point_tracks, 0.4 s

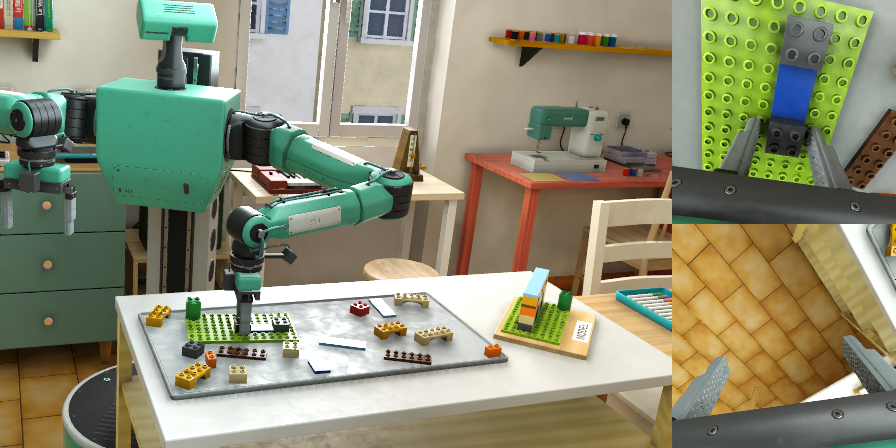R -573 2 1562, -9 95 29, 99 11 -6, 110. L -192 204 1671, -9 95 29, 23 31 -92, 46. Base. Camera 1514, 9 -95 -29
0: (36.3, 163.4, 1.527)
1: (4.9, 220.4, 1.566)
2: (70.4, 227.7, 1.558)
10: (245.4, 267.4, 1.636)
11: (243.9, 328.7, 1.641)
12: (240.0, 315.3, 1.701)
base: (0.000, 0.000, 0.000)

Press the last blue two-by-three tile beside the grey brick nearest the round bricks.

0: (36.3, 163.3, 1.527)
1: (4.9, 220.3, 1.566)
2: (70.4, 227.6, 1.559)
10: (247.7, 257.1, 1.626)
11: (245.5, 318.8, 1.630)
12: (242.9, 305.6, 1.692)
